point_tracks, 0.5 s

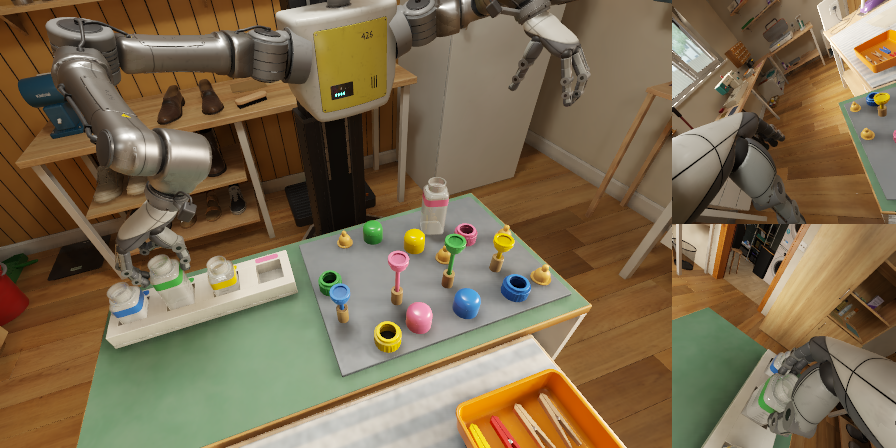R -318 87 628, 9 74 67, -95 27 -17, 55, tips 13 15 134, 26 86 135, 7 87 135, -11 46 62. L 440 -285 735, 10 74 66, -66 -45 60, 104, tips 9 10 133, 25 -112 135, 7 -113 135, -11 -113 131. Base. Camera 1413, -9 -74 -66
0: (131.1, 221.7, 0.548)
1: (183.7, 264.2, 0.634)
2: (141.8, 275.9, 0.622)
3: (0.013, 0.015, 0.134)
4: (0.026, 0.086, 0.135)
5: (0.007, 0.087, 0.135)
6: (-0.011, 0.046, 0.062)
10: (557.7, 28.6, 0.655)
11: (511.0, 84.9, 0.772)
12: (569.7, 97.4, 0.698)
13: (0.009, 0.010, 0.133)
14: (0.025, -0.112, 0.135)
15: (0.007, -0.113, 0.135)
16: (-0.011, -0.113, 0.131)
base: (0.000, 0.000, 0.000)

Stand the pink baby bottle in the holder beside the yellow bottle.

0: (149.7, 173.7, 0.511)
1: (204.4, 222.7, 0.603)
2: (157.0, 240.8, 0.579)
3: (0.012, 0.012, 0.134)
4: (0.026, 0.089, 0.135)
5: (0.007, 0.090, 0.135)
6: (-0.011, 0.044, 0.071)
10: (557.6, 28.5, 0.655)
11: (510.9, 84.9, 0.772)
12: (569.6, 97.3, 0.698)
